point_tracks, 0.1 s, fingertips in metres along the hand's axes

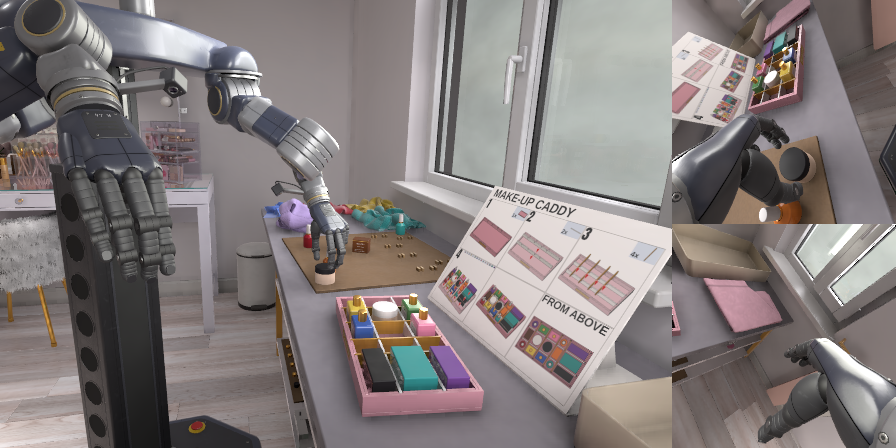R -199 25 429, -2 97 24, 68 19 -70, 96, tips 15 -12 123, 21 106 124, 4 106 125, -13 107 122, -28 104 102. L -27 88 1059, -3 97 24, -57 -21 79, 58, tips 15 -10 125, 24 -83 126, 7 -83 126, -10 -40 66, -21 -39 59. Base. Camera 1143, 2 -97 -24
0: (125.1, 125.5, 0.400)
1: (117.8, 235.9, 0.470)
2: (159.4, 262.9, 0.388)
3 thumb: (0.015, -0.012, 0.123)
4 index: (0.021, 0.106, 0.124)
5 middle: (0.004, 0.106, 0.125)
6 ring: (-0.013, 0.107, 0.122)
7 little: (-0.028, 0.104, 0.102)
10: (325.1, 211.0, 1.030)
11: (315.6, 254.2, 1.090)
12: (333.1, 262.9, 1.028)
13 thumb: (0.015, -0.010, 0.125)
14 index: (0.024, -0.083, 0.126)
15 middle: (0.007, -0.083, 0.126)
16 ring: (-0.010, -0.040, 0.066)
17 little: (-0.021, -0.039, 0.059)
base: (0.000, 0.000, 0.000)

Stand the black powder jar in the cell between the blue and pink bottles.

0: (125.3, 125.5, 0.400)
1: (117.8, 235.9, 0.470)
2: (159.4, 262.8, 0.388)
10: (325.0, 216.8, 1.034)
11: (315.6, 259.4, 1.094)
12: (333.0, 268.4, 1.032)
13 thumb: (0.015, -0.011, 0.125)
15 middle: (0.006, -0.083, 0.126)
